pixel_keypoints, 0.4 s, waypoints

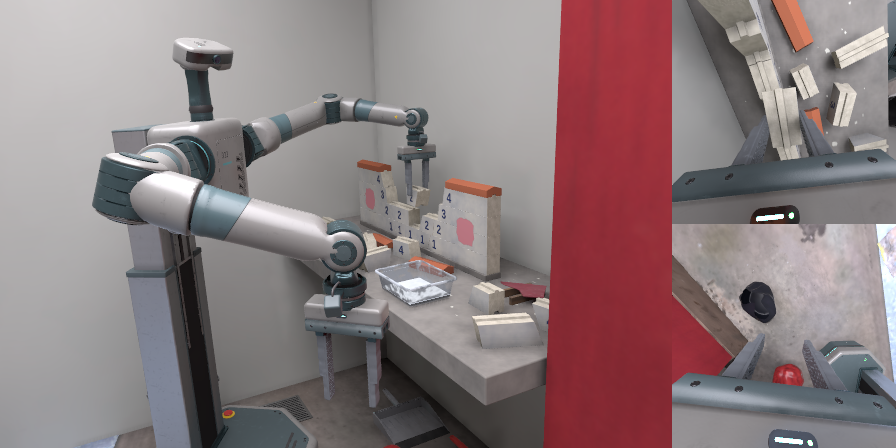R 26 284 867, 6 97 24, -93 -3 36, 67. L 293 -117 1865, 6 97 24, -96 12 -26, 49. Base. Camera 592, -6 -97 -25

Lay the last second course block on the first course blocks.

R510653500 L582404514576455514590451516 B500500500
